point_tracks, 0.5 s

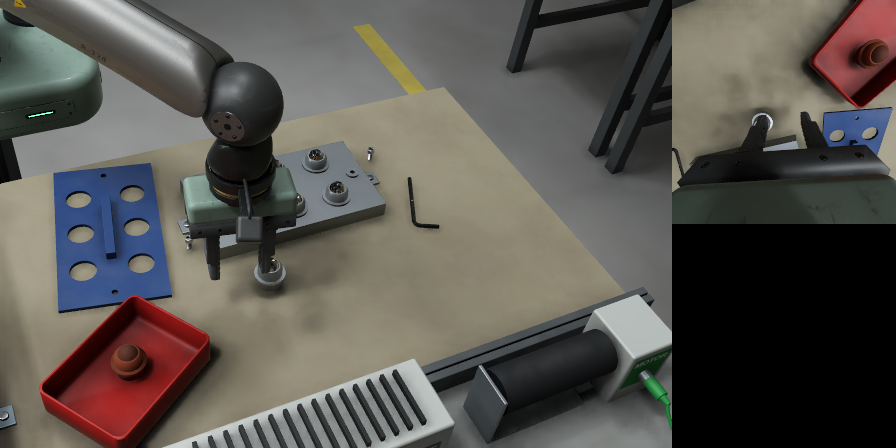R -109 45 895, -10 70 71, -96 12 -25, 46. Camera 751, 9 -69 -71
0: (239.6, 184.7, 0.810)
1: (267.3, 258.7, 0.904)
2: (209.1, 266.5, 0.887)

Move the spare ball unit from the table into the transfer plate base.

0: (274.2, 170.5, 0.840)
1: (297.7, 243.5, 0.934)
2: (242.1, 250.9, 0.917)
